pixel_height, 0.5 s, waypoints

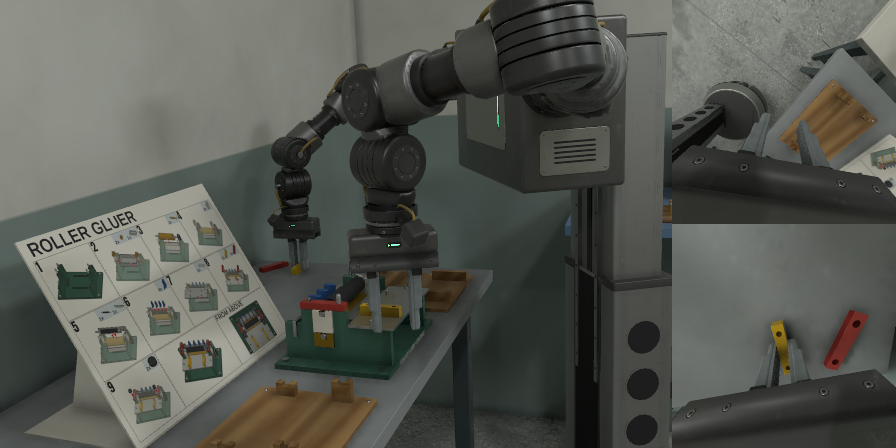R -126 510 1888, 0 100 0, -93 0 36, 13. L 55 340 952, 0 100 0, -100 0 -5, 38. Base. Camera 527, -1 21 98, 100 7 0

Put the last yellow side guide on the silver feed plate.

R298250055500499500487 L395319187 B500500500
